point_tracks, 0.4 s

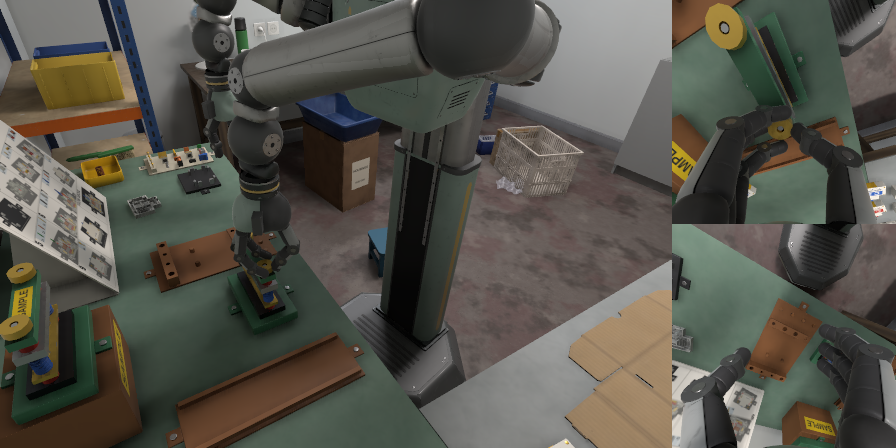R -222 -153 885, 3 82 56, 88 24 -41, 79, tips 0 -49 145, 23 47 147, 0 48 147, -23 47 147. L -121 69 699, -3 82 57, 100 2 2, 22, tips 0 16 142, 23 -1 141, 0 -23 147, -23 -1 141. Base. Camera 600, 0 -81 -58
0: (223.9, 99.6, 0.817)
1: (217.2, 150.0, 0.905)
2: (252.1, 157.8, 0.865)
3: (0.000, -0.049, 0.145)
4: (0.023, 0.047, 0.147)
5: (0.000, 0.048, 0.147)
6: (-0.023, 0.047, 0.147)
10: (260.7, 204.4, 0.630)
11: (277.7, 262.8, 0.700)
12: (253.7, 262.4, 0.699)
13: (0.000, 0.016, 0.142)
14: (0.023, -0.001, 0.141)
15: (0.000, -0.023, 0.147)
16: (-0.023, -0.001, 0.141)
base: (0.000, 0.000, 0.000)

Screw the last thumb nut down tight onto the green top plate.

0: (223.6, 99.7, 0.818)
1: (217.0, 150.2, 0.906)
2: (252.0, 158.0, 0.865)
4: (0.023, 0.047, 0.146)
10: (256.6, 205.1, 0.627)
11: (266.9, 266.8, 0.690)
12: (259.9, 258.0, 0.707)
13: (0.000, 0.006, 0.140)
14: (0.023, -0.009, 0.144)
15: (0.000, -0.007, 0.143)
16: (-0.023, -0.009, 0.144)
